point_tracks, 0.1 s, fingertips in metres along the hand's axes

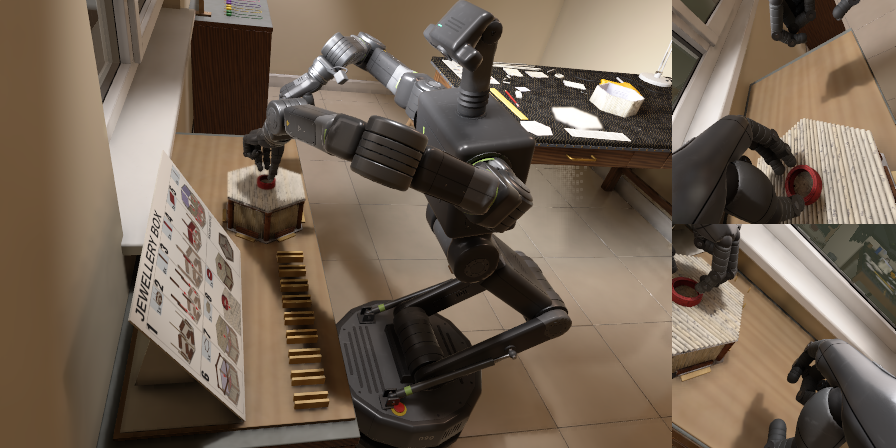R -115 -265 1301, -14 78 60, -96 5 -29, 26, tips 16 18 107, 16 75 108, 6 44 74, -10 40 66, -22 39 59. L -163 -129 1154, -16 77 62, 50 61 -62, 28, tips 14 -22 126, 24 -65 126, 6 -65 125, -10 -40 66, -21 -39 60. Base. Camera 775, 14 -78 -61
0: (296.2, 80.5, 1.229)
1: (300.4, 123.8, 1.308)
2: (283.5, 123.6, 1.294)
3 thumb: (0.016, 0.018, 0.107)
4 index: (0.016, 0.075, 0.108)
5 middle: (0.006, 0.044, 0.074)
6 ring: (-0.010, 0.040, 0.066)
7 little: (-0.022, 0.039, 0.059)
10: (269.9, 123.1, 1.079)
11: (270.2, 173.9, 1.139)
12: (262.0, 163.0, 1.169)
13 thumb: (0.014, -0.022, 0.126)
14 index: (0.024, -0.065, 0.126)
15 middle: (0.006, -0.065, 0.125)
16 ring: (-0.010, -0.040, 0.066)
17 little: (-0.021, -0.039, 0.060)
base: (0.000, 0.000, 0.000)

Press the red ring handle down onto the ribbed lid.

0: (296.4, 80.5, 1.229)
1: (300.7, 123.7, 1.308)
2: (283.7, 123.6, 1.294)
5 middle: (0.006, 0.043, 0.074)
6 ring: (-0.010, 0.041, 0.065)
7 little: (-0.021, 0.039, 0.059)
10: (282.0, 125.3, 1.040)
11: (281.4, 177.3, 1.102)
12: (273.3, 166.9, 1.129)
13 thumb: (0.015, -0.027, 0.125)
15 middle: (0.006, -0.065, 0.126)
